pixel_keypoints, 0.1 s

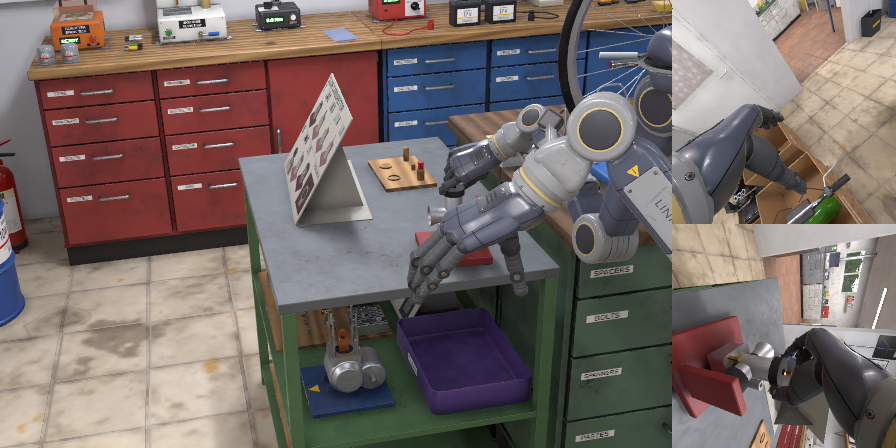R 258 -78 1902, -29 42 86, -89 22 -40, 28, tips 14 17 124, 15 73 125, 7 45 63, -10 43 56, -22 42 51. L 153 70 999, -2 87 49, 100 3 -1, 96, tips 15 12 123, 21 -106 124, 4 -106 125, -13 -107 122, -28 -104 102. Base. Camera 900, -4 -91 -42

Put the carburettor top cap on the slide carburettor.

R631409497623445497609448503t502515497i502485497m500500501r500500500l500500500 L642451500682592500581587500 B500500500
